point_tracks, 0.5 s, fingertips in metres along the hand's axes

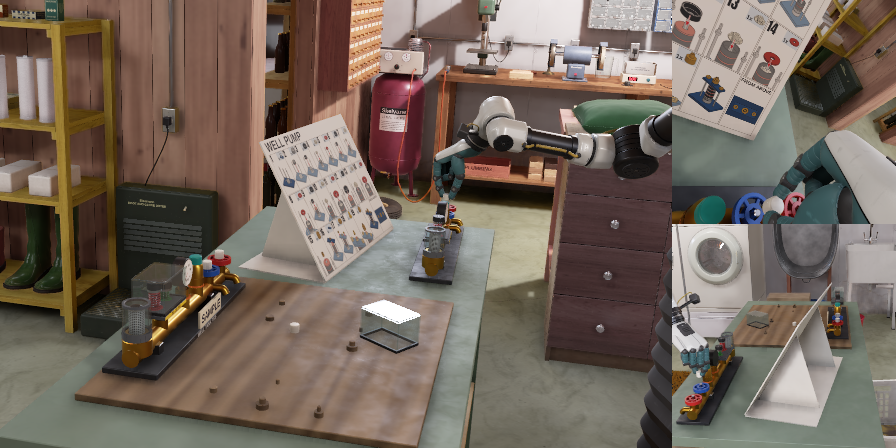R 263 -74 2032, -5 96 28, -74 -22 64, 3, tips 17 34 124, 17 60 125, 6 45 63, -10 43 56, -22 42 51. Base. Camera 1482, 4 -96 -28
0: (450.7, 141.5, 1.998)
1: (450.5, 192.5, 2.025)
2: (442.5, 190.6, 2.039)
3 thumb: (0.017, 0.034, 0.124)
4 index: (0.017, 0.060, 0.125)
5 middle: (0.006, 0.045, 0.063)
6 ring: (-0.010, 0.043, 0.056)
7 little: (-0.022, 0.042, 0.051)
base: (0.000, 0.000, 0.000)

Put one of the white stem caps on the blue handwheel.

0: (450.2, 148.6, 2.003)
1: (449.5, 199.3, 2.030)
2: (442.6, 197.6, 2.043)
3 thumb: (0.018, 0.050, 0.119)
4 index: (0.018, 0.044, 0.120)
6 ring: (-0.010, 0.042, 0.056)
7 little: (-0.021, 0.041, 0.051)
